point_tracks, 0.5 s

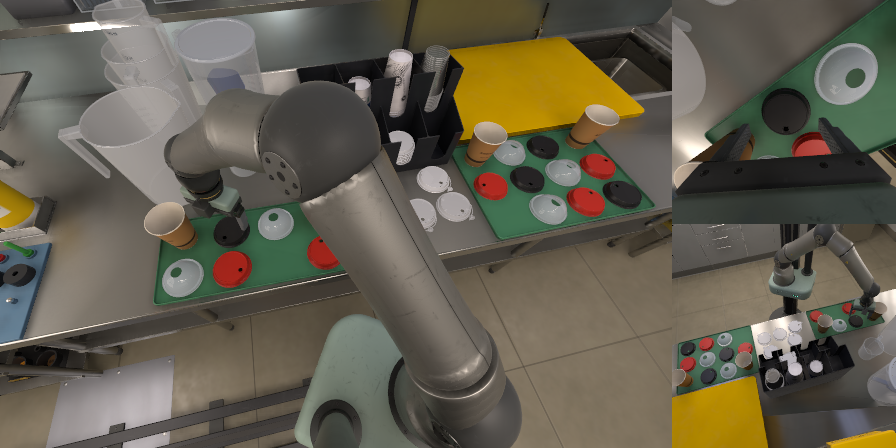R -276 -15 695, -7 47 88, 94 32 -9, 98. Base. Head 20 60. Camera 672, 0 -50 -87
0: (207.2, 188.5, 0.590)
1: (201.3, 209.3, 0.701)
2: (244.7, 224.4, 0.690)
base: (0.000, 0.000, 0.000)
head: (0.355, 1.052)

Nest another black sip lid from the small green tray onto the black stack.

0: (214.4, 199.4, 0.621)
1: (208.2, 216.8, 0.733)
2: (249.0, 232.8, 0.721)
